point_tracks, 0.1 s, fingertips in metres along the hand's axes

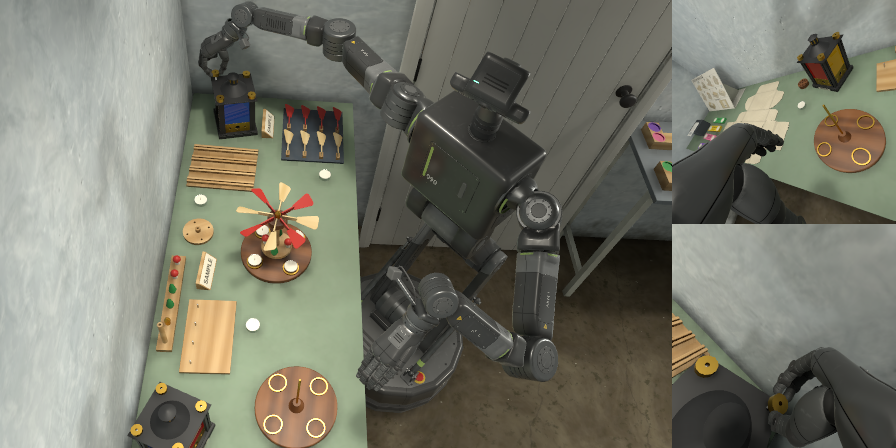R -389 -491 1926, -10 57 81, -97 13 -21, 17, tips 15 29 124, 24 62 125, 6 61 125, -11 43 56, -22 42 51. L 99 298 1319, -10 57 81, 74 -51 45, 96, tips 15 12 123, 21 -106 124, 4 -106 125, -13 -107 122, -28 -104 102. Base. Camera 1521, 10 -57 -81
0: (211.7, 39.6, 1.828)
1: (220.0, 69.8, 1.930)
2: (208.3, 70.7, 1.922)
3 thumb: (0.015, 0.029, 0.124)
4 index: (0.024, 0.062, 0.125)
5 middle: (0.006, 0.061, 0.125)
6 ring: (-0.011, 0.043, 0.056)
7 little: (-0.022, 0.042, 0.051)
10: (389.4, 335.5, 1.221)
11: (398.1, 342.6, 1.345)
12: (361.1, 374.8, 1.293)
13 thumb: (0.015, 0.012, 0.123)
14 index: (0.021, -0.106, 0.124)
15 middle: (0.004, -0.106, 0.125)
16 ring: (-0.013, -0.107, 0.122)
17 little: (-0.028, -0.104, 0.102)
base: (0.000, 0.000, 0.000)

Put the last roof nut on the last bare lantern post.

0: (211.7, 40.0, 1.829)
1: (217.6, 70.3, 1.930)
2: (210.6, 70.9, 1.925)
3 thumb: (0.016, 0.037, 0.122)
4 index: (0.023, 0.058, 0.123)
5 middle: (0.006, 0.056, 0.123)
10: (389.5, 335.5, 1.221)
11: (398.1, 342.5, 1.345)
12: (361.2, 374.7, 1.293)
